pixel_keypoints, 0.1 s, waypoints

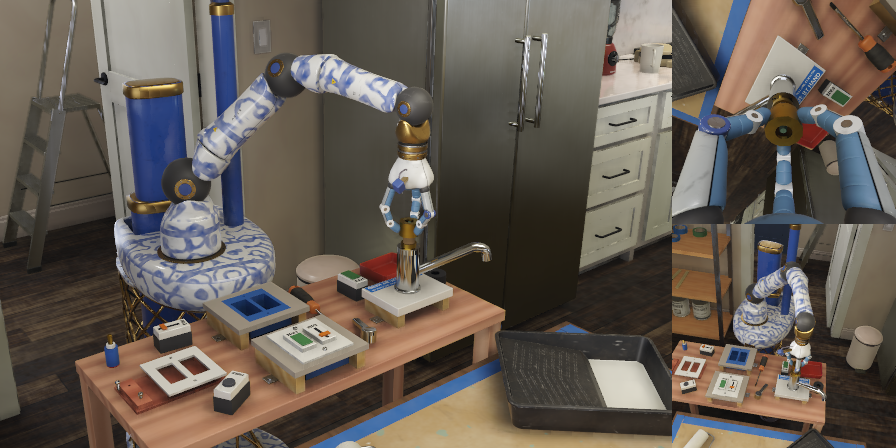R 151 3 1620, 0 93 37, -63 -29 72, 33, tips 0 -25 145, 22 12 146, -21 12 145. Base. Camera 787, -1 -93 -36

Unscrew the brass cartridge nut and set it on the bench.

R574402489579490492565482486t500529484i465478473m536480471 B500500500
